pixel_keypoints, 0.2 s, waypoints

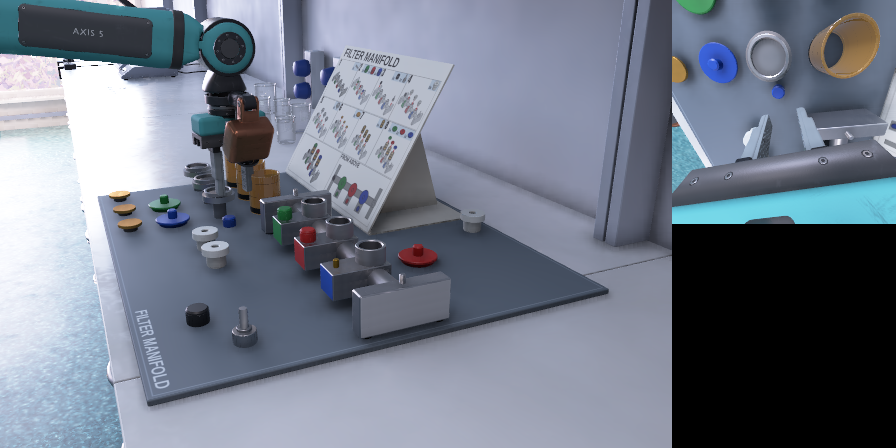R -169 -64 1063, 2 94 34, 86 -19 47, 36. Base. Camera 391, -2 -94 -35

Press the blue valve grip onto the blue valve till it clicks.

R387351519376458523409452514
